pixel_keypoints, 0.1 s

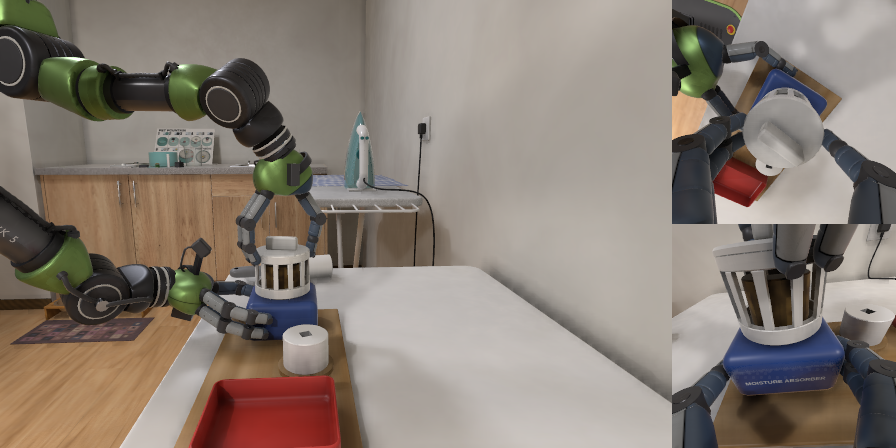R -113 133 624, 95 27 13, 8 18 -98, 99, tips 0 -58 145, 12 58 147, -12 58 147. L -81 40 609, -3 99 16, 86 -5 50, 76, tips 0 46 145, 12 -47 147, -12 -46 147. Base. Camera 1028, 0 -98 -19

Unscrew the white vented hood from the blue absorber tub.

R351596500430607489424647513t500524501i500478500m500478500 L445420501459530519431546478t500474496i500521498m500521498 B500500500
